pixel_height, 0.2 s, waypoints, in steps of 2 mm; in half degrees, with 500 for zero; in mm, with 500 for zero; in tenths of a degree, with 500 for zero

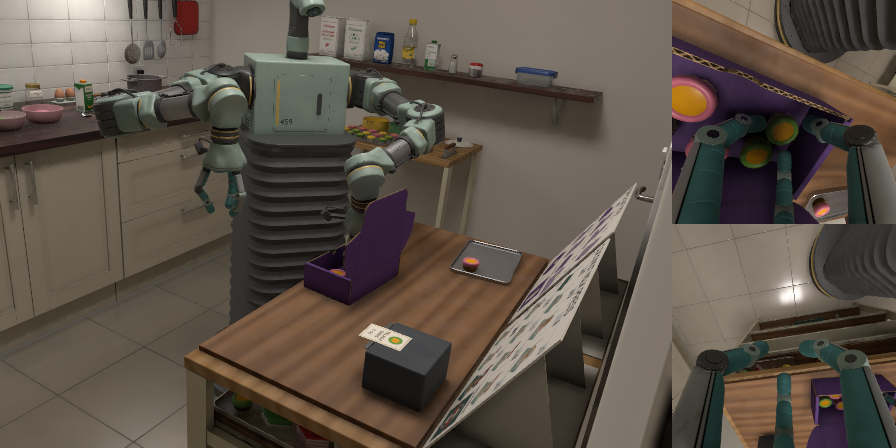R -214 463 1234, 0 100 0, 95 0 32, 42, tips 0 -29 147, 25 14 147, -25 15 147. L 114 584 1279, 10 96 25, -33 -20 92, 48, tips 0 32 146, 28 -16 146, -28 -16 147. Base. Camera 1454, 3 37 93, 100 -8 0

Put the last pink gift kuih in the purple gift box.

R223205495t500500500i500500500m500500500 L366237460500500500500t500500500i500500500m500500500 B500500500
